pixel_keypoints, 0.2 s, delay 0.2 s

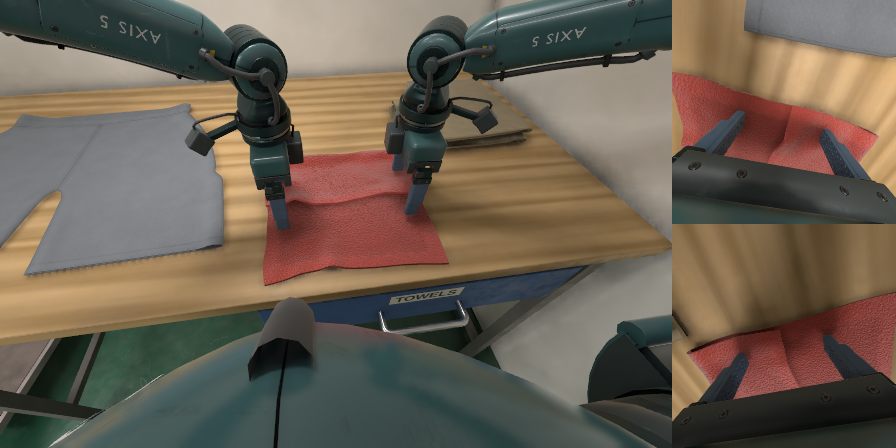R 121 -70 483, 0 62 78, 5 78 -62, 100. L -94 -45 463, -1 63 78, -19 -76 62, 100. Base. Head -8 50. Camera 1176, 0 -64 -77

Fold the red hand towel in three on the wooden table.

R597351382567430383587481424 L430370382445446385441504423 B500500500
